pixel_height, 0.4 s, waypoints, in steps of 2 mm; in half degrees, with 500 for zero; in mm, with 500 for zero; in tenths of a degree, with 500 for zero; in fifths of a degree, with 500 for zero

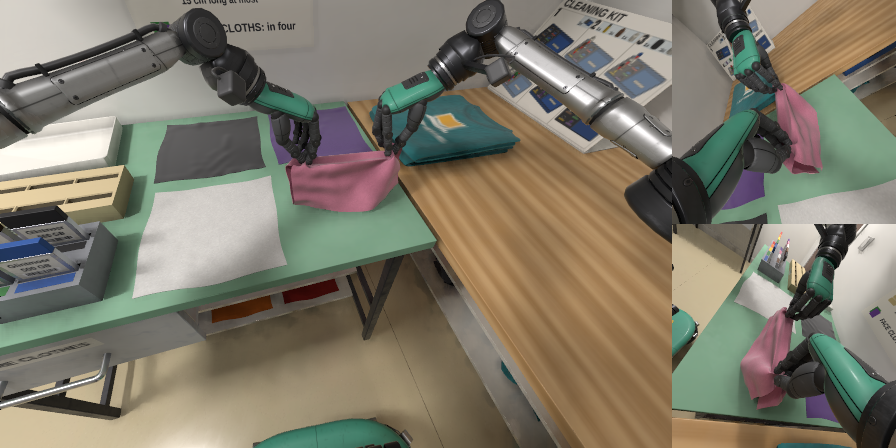R 117 300 450, -7 100 -5, -100 -7 -6, 0, tips 15 38 125, 22 52 126, 3 49 125, -13 47 122, -28 49 110. L -54 301 410, 6 100 -2, -92 5 -40, 0, tips 17 -49 120, 21 -59 126, 4 -54 125, -12 -50 122, -28 -52 110. Base. Head -10 38. Camera 1218, 3 76 64, 100 -4 0

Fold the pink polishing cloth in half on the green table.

R386125474500499500500t504532485i497480490m501492496r500501500l500500500 L295135474500499500500t502482490i499520492m501508496r500500500l500500500 E499500
